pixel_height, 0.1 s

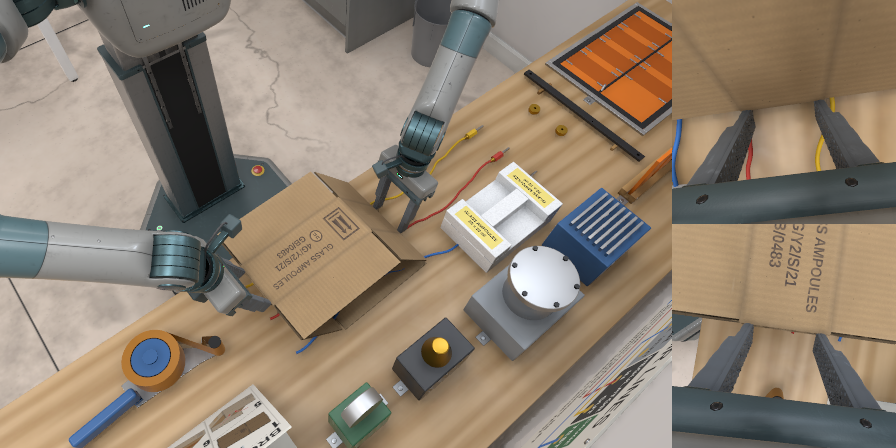R -142 907 385, 28 93 23, 64 0 -77, 70. L 143 1039 625, -14 98 -12, -64 0 77, 70. Base. Camera 1053, 1 87 50, 100 -2 0

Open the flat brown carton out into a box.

R266270166500500499500 L390214016489500513500 B500500500
